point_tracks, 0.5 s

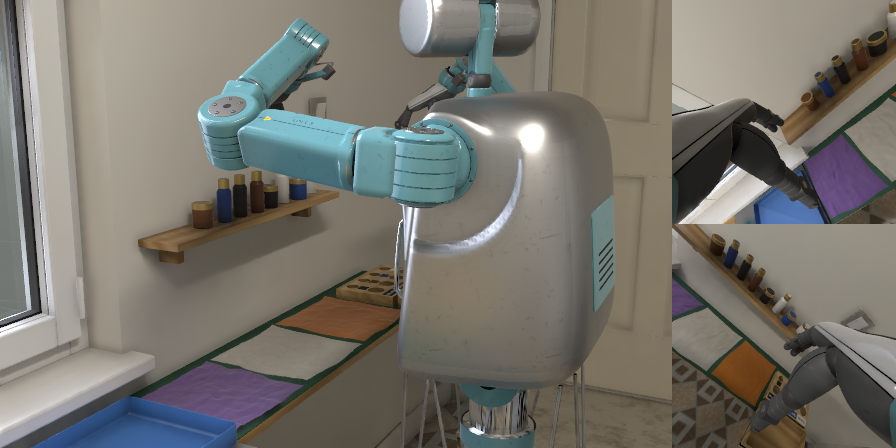R 196 -184 1850, 0 98 21, -89 -10 46, 96, tips 15 -12 123, 21 106 124, 4 106 125. L -140 -135 1527, 1 98 21, 89 9 -46, 96, tips 15 12 123, 21 -106 124, 4 -106 125. Base. Camera 678, -1 -98 -21
0: (422.7, 87.8, 1.824)
1: (446.1, 142.9, 1.823)
2: (398.1, 140.3, 1.876)
3: (0.015, -0.012, 0.123)
4: (0.021, 0.106, 0.124)
5: (0.004, 0.106, 0.125)
10: (258.5, 85.2, 1.501)
11: (286.9, 152.1, 1.500)
12: (234.4, 148.8, 1.553)
13: (0.015, 0.012, 0.123)
14: (0.021, -0.106, 0.124)
15: (0.004, -0.106, 0.125)
base: (0.000, 0.000, 0.000)

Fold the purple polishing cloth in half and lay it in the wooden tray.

0: (423.4, 93.4, 1.826)
1: (446.7, 148.4, 1.825)
2: (398.8, 145.8, 1.878)
10: (259.7, 91.6, 1.503)
11: (288.0, 158.4, 1.502)
12: (235.5, 154.9, 1.555)
